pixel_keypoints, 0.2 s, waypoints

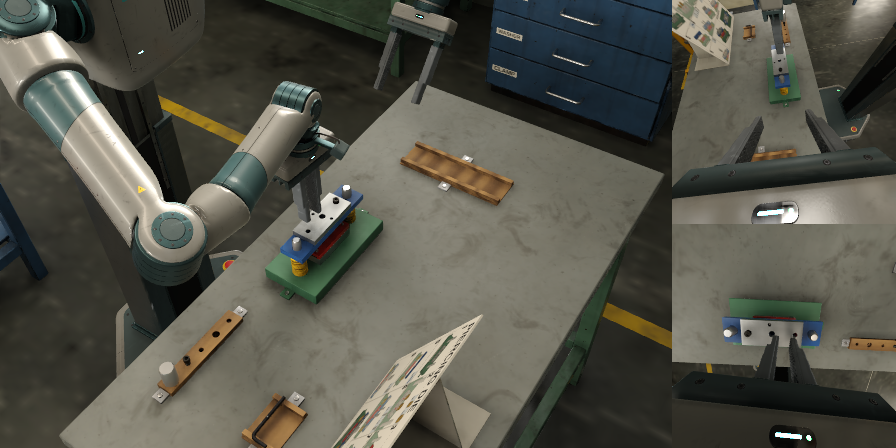R -51 -26 1475, 6 67 74, -66 58 -48, 20. L 128 -273 1560, -33 92 23, -81 -40 43, 79. Base. Camera 1214, -6 -67 -74

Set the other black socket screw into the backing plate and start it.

R432450468439506473441528467 L581216500541289500581312500 B500500500
